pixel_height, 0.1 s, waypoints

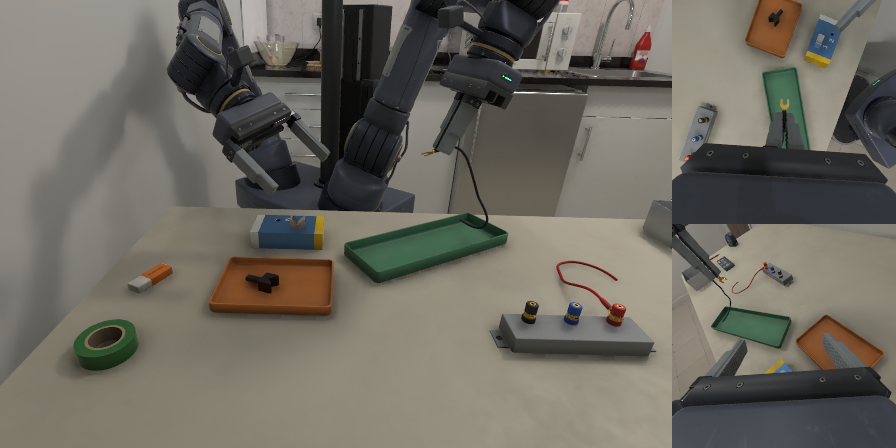R -54 192 585, 71 58 -39, -58 18 -79, 110. L 163 153 592, -38 92 -9, -25 -1 97, 5. Camera 340, 1 44 90, 100 -2 0

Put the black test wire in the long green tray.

R296167148 L431169149500498499495
